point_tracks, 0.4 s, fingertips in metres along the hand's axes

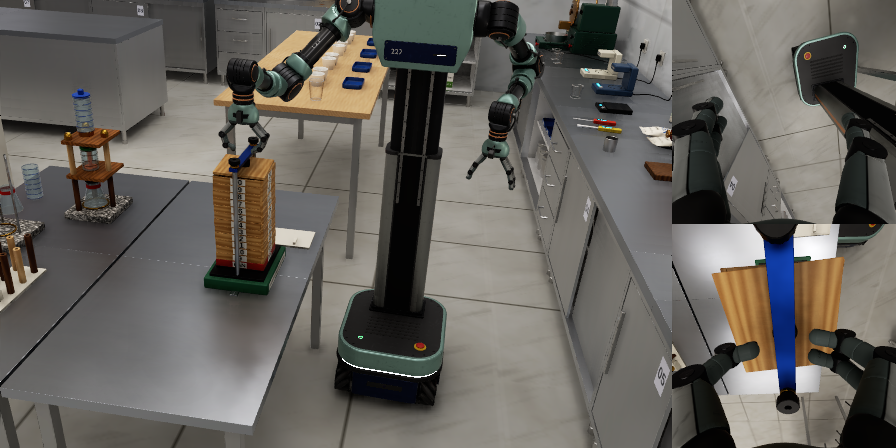R -269 -211 1879, -5 89 45, 99 12 -12, 48, tips 0 -33 130, 12 32 130, -12 32 130. L 525 -149 2186, -4 89 45, -89 -24 39, 126, tips 0 75 145, 12 -74 147, -12 -74 147. Base. Camera 1085, 4 -89 -45
0: (242.4, 110.8, 1.825)
1: (231.6, 149.5, 1.883)
2: (254.3, 151.9, 1.875)
3 thumb: (0.000, -0.033, 0.130)
4 index: (0.012, 0.032, 0.130)
5 middle: (-0.012, 0.032, 0.130)
10: (495.0, 145.6, 2.131)
11: (468.7, 174.4, 2.215)
12: (511.0, 183.7, 2.157)
13 thumb: (0.000, 0.075, 0.145)
14 index: (0.012, -0.074, 0.147)
15 middle: (-0.012, -0.074, 0.147)
base: (0.000, 0.000, 0.000)

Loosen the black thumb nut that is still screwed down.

0: (247.7, 107.3, 1.874)
1: (237.2, 145.1, 1.933)
2: (259.4, 147.4, 1.924)
3 thumb: (0.000, -0.034, 0.130)
4 index: (0.012, 0.032, 0.131)
10: (495.1, 145.7, 2.131)
11: (468.8, 174.5, 2.214)
12: (511.0, 183.8, 2.157)
